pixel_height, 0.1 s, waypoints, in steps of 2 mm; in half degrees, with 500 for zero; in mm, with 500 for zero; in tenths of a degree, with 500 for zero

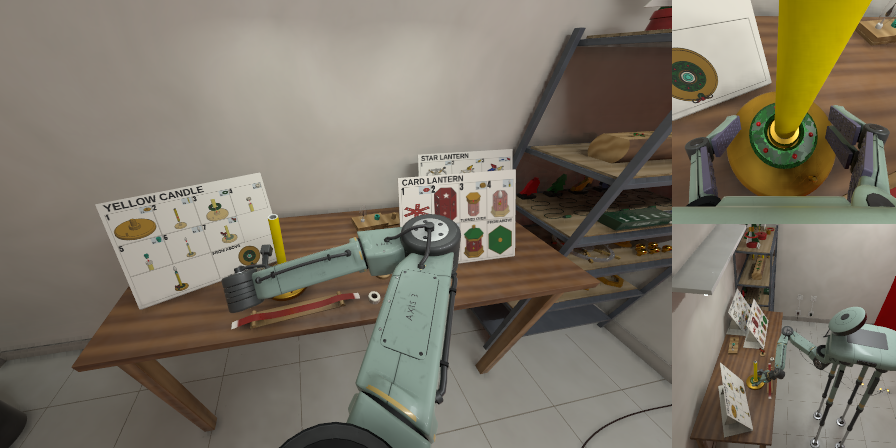R -161 521 467, 8 64 76, 100 -8 -4, 104. Base. Camera 1343, 0 59 81, 100 0 0

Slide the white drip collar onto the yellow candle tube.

R282269416499501499500 B500500500
